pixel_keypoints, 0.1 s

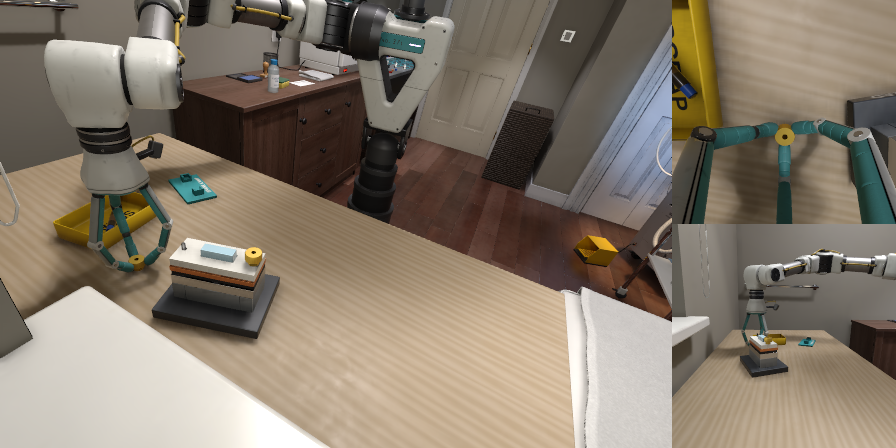R -338 59 577, -13 82 56, 67 49 -56, 18, tips 0 -14 198, 14 8 199, -14 9 199. Base. Camera 1214, 14 -82 -55

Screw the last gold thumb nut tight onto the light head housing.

R285453493297541484303551500t500517493i477486490m523485490 B500500500
